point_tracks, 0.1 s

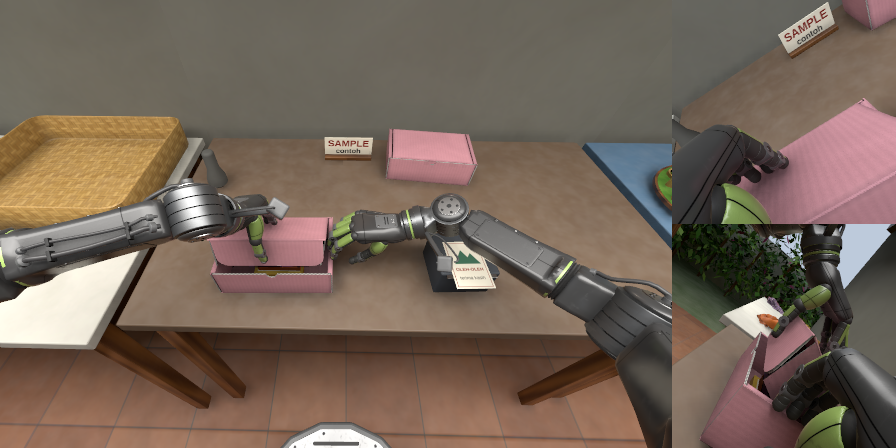R 18 67 627, -54 56 62, -84 -35 -41, 31, tips 15 24 125, 21 70 125, 4 71 125, -12 70 122, -27 72 109. L -139 26 604, 14 63 76, -1 77 -64, 81, tips 15 1 124, 21 -93 128, 4 -97 125, -13 -94 122, -27 -95 107. Base. Head 0 49. Camera 592, 0 -66 -75
0: (380.3, 223.0, 0.552)
1: (353.6, 258.8, 0.638)
2: (333.4, 251.2, 0.616)
3: (0.015, 0.024, 0.125)
4: (0.021, 0.070, 0.125)
5: (0.004, 0.071, 0.125)
6: (-0.012, 0.070, 0.122)
7: (-0.027, 0.072, 0.109)
10: (243.9, 194.2, 0.512)
11: (261.9, 257.1, 0.572)
12: (269.9, 217.1, 0.636)
13: (0.015, 0.001, 0.124)
14: (0.021, -0.093, 0.128)
15: (0.004, -0.097, 0.125)
16: (-0.013, -0.094, 0.122)
17: (-0.027, -0.095, 0.107)
base: (0.000, 0.000, 0.000)
head: (0.002, 0.850)

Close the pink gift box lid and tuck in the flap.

0: (379.2, 225.2, 0.558)
1: (353.3, 260.7, 0.643)
2: (334.1, 253.7, 0.623)
4: (0.022, 0.074, 0.126)
5: (0.004, 0.061, 0.122)
6: (-0.012, 0.071, 0.122)
10: (244.7, 193.3, 0.517)
11: (263.2, 252.6, 0.581)
12: (269.8, 218.8, 0.636)
13: (0.015, -0.007, 0.125)
14: (0.021, -0.096, 0.126)
